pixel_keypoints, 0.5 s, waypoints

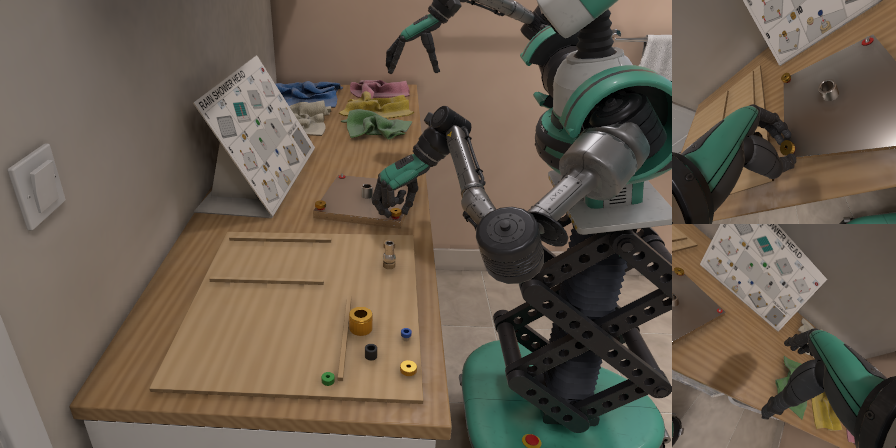R 201 -403 1495, 3 87 49, -99 -2 10, 96, tips 15 -12 123, 21 106 124, 4 106 125, -13 107 122, -28 104 102. L 129 -32 1248, 3 86 51, 100 -6 3, 24, tips 15 -27 124, 24 -68 125, 6 -64 125, -10 -40 66, -22 -39 59. Base. Camera 625, -3 -87 -49

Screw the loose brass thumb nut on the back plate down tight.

R578196500598267500554268500 L559400501563476501553478499t503473490i499513496m500511495r500500497l501500497 B500500500
